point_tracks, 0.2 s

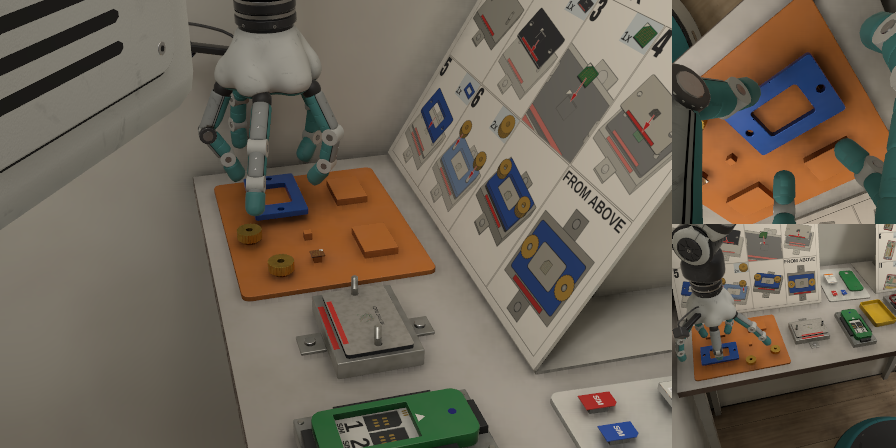R -66 -64 862, 1 87 50, 97 -13 20, 72, tips 0 -39 147, 78 -25 146, 28 38 147, -27 38 147, -111 -36 130. Camera 427, -1 -87 -50
0: (266.6, 52.6, 0.802)
1: (229.1, 167.9, 0.853)
2: (315.5, 158.0, 0.871)
3: (0.000, -0.039, 0.147)
4: (0.078, -0.025, 0.146)
5: (0.028, 0.038, 0.147)
6: (-0.027, 0.038, 0.147)
7: (-0.111, -0.036, 0.130)

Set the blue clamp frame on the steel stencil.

0: (266.9, 59.4, 0.806)
1: (229.5, 174.1, 0.856)
2: (315.7, 163.6, 0.875)
3: (0.000, -0.038, 0.146)
5: (0.028, 0.039, 0.147)
